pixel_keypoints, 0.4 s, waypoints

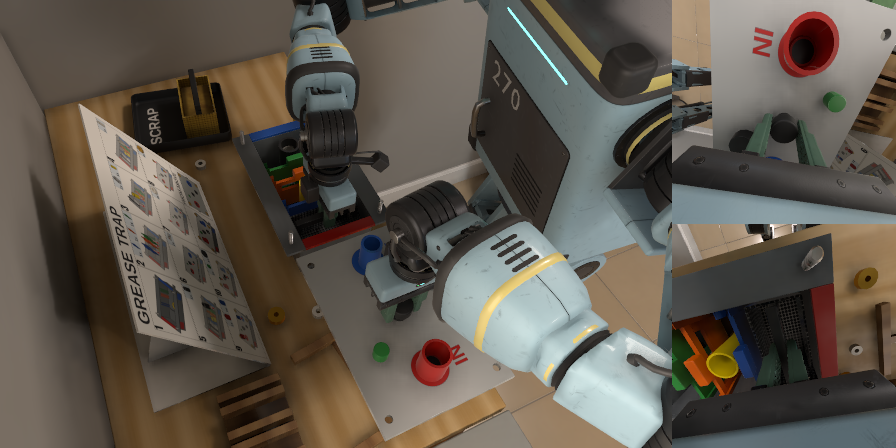R -16 -13 960, -4 58 81, 42 75 -51, 11. L 92 117 754, -4 59 81, -91 32 -28, 33. Base. Camera 1705, 5 -58 -81

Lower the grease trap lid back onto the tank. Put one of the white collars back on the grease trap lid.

R492421500485469507497505493 L578553499550629501578612498 B500500500
